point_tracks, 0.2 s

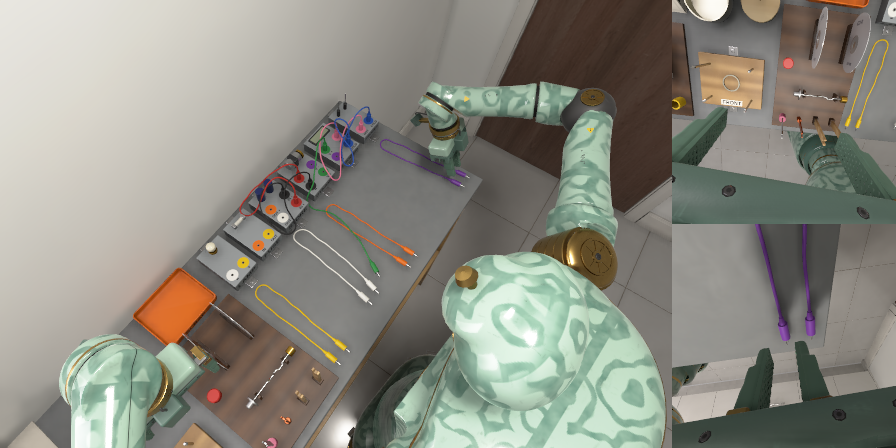R 302 -147 1094, 35 59 72, 49 -77 40, 24. L -225 250 612, -1 45 89, 67 -66 34, 110. Base. Camera 974, 0 -45 -89
0: (444.9, 130.8, 1.007)
1: (449.3, 172.1, 1.085)
2: (455.8, 159.8, 1.102)
10: (145.7, 387.9, 0.505)
11: (212.9, 361.8, 0.634)
12: (141.1, 434.3, 0.590)
base: (0.000, 0.000, 0.000)

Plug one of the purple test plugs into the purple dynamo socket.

0: (443.4, 133.7, 1.022)
1: (451.5, 175.1, 1.093)
2: (458.5, 163.1, 1.110)
10: (145.5, 388.0, 0.505)
11: (212.7, 361.8, 0.634)
12: (140.9, 434.3, 0.590)
